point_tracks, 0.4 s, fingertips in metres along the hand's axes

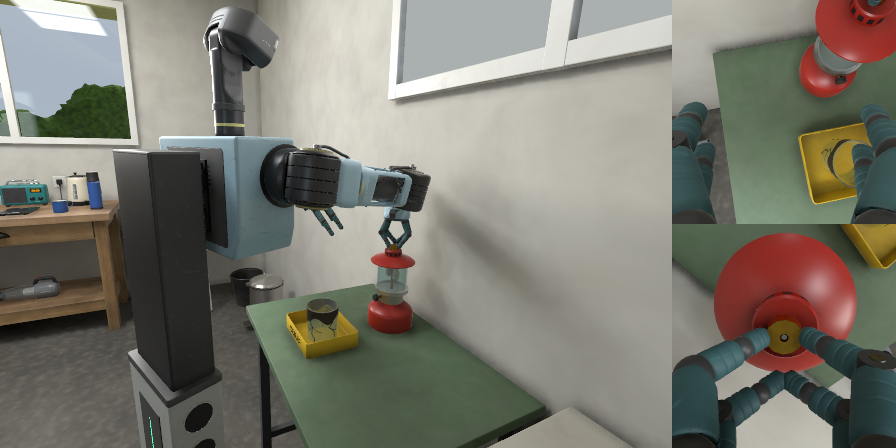R 198 63 1131, -2 97 22, -94 -10 33, 19, tips 18 -17 130, 19 18 130, -19 5 125, -19 -5 125. L -17 2 1176, 51 80 32, 24 22 -95, 112, tips 18 66 131, 19 -66 131, -19 -67 131, -19 66 131. Base. Camera 600, 2 -97 -23
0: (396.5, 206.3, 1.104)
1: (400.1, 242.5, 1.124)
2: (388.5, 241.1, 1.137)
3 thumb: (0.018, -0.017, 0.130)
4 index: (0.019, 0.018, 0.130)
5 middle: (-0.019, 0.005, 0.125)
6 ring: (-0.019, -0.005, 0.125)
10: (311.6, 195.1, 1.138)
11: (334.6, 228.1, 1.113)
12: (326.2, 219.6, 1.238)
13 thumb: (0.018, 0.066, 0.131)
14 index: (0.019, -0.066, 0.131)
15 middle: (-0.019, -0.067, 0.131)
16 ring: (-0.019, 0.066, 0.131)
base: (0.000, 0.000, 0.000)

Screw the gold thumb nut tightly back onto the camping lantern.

0: (397.4, 207.2, 1.103)
1: (398.6, 243.3, 1.124)
2: (391.7, 242.1, 1.136)
3 thumb: (0.019, 0.006, 0.119)
4 index: (0.018, -0.017, 0.109)
5 middle: (-0.019, -0.014, 0.113)
6 ring: (-0.019, 0.014, 0.113)
10: (311.6, 195.1, 1.138)
11: (334.6, 228.1, 1.114)
12: (326.2, 219.6, 1.238)
15 middle: (-0.019, -0.066, 0.131)
